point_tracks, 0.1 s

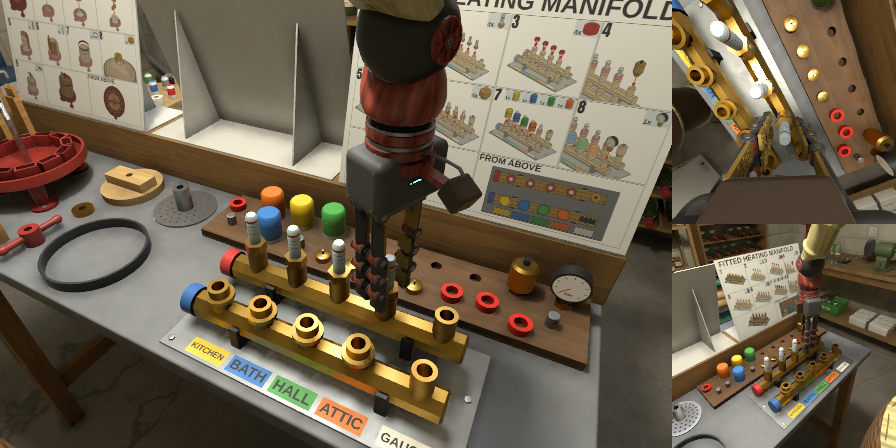R 61 67 512, 1 80 61, 80 -37 47, 36. Base. Camera 1322, -2 -80 -60
0: (393.4, 194.9, 0.439)
1: (368.5, 289.7, 0.499)
2: (403.8, 269.1, 0.525)
base: (0.000, 0.000, 0.000)

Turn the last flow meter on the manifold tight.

0: (393.9, 194.4, 0.440)
1: (378.5, 288.4, 0.500)
2: (394.6, 269.6, 0.524)
